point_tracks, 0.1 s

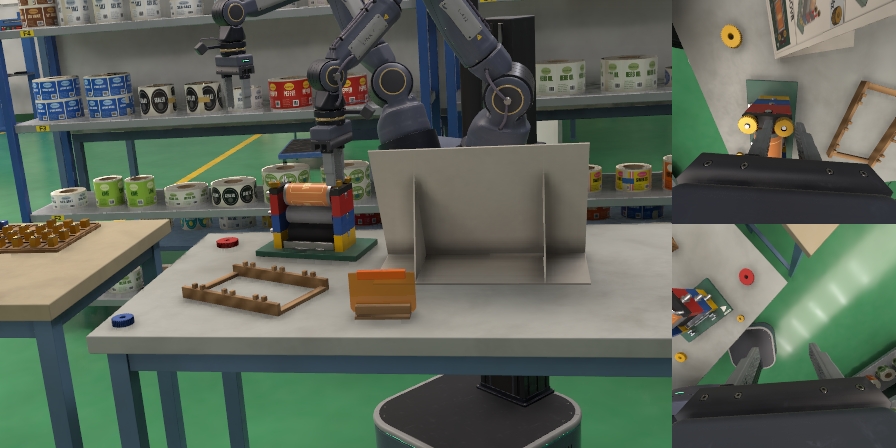R -248 -308 2167, 8 96 26, -62 -16 77, 70. L -2 -100 1862, 8 96 26, -44 27 -86, 32. Base. Camera 565, -8 -96 -26
0: (232.4, 54.0, 2.136)
1: (247.0, 102.7, 2.132)
2: (228.1, 101.0, 2.201)
10: (329.8, 122.9, 1.830)
11: (328.9, 180.1, 1.839)
12: (339.4, 174.8, 1.884)
base: (0.000, 0.000, 0.000)

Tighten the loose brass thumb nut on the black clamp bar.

0: (232.4, 54.0, 2.136)
1: (247.0, 102.7, 2.132)
2: (228.2, 101.0, 2.201)
10: (330.3, 123.2, 1.831)
11: (329.2, 180.4, 1.839)
12: (339.6, 175.2, 1.884)
